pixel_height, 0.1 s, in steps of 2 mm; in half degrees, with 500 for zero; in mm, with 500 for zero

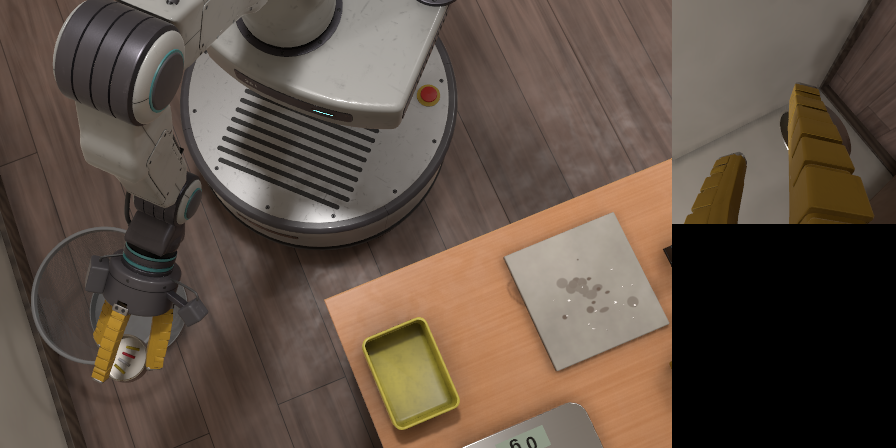R -299 968 32, -35 51 -79, 21 86 47, 65. Camera 1656, -2 98 21, 100 2 0

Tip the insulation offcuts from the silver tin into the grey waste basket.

R100347325499509501461
